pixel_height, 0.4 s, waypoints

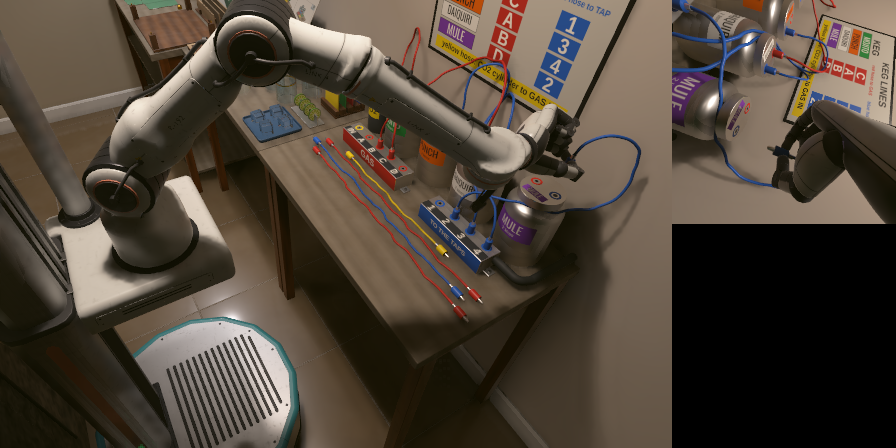R 502 549 712, 94 35 0, 1 -3 100, 2, tips 24 49 154, 26 80 156, 9 64 89, -14 61 79, -31 60 72. Base. Camera 866, 2 72 69, 100 -2 0

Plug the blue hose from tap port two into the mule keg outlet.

R581155316501497495498t502516492i503484491m500500500r500500500l501500500 B500500500
